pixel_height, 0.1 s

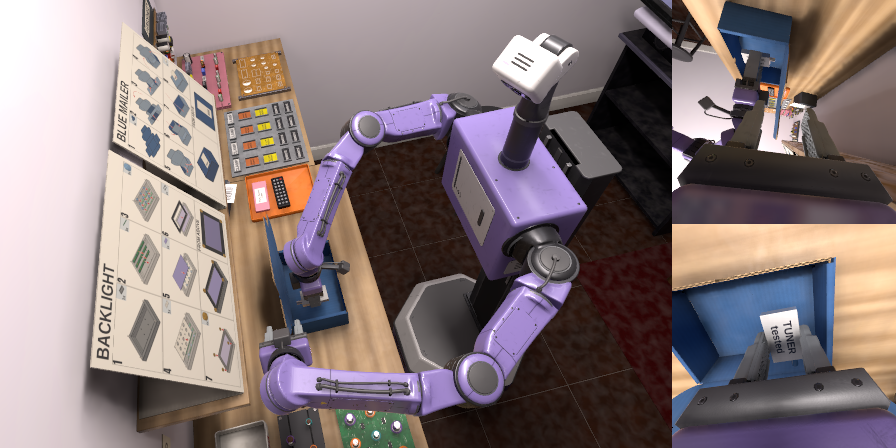R -124 1090 545, 0 100 1, 24 1 -97, 41. L -166 933 380, -17 64 75, -97 0 -22, 50. Base. Camera 1184, -5 82 57, 100 6 0

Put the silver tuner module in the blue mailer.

R313306037499502501493 L283330251 B500500500
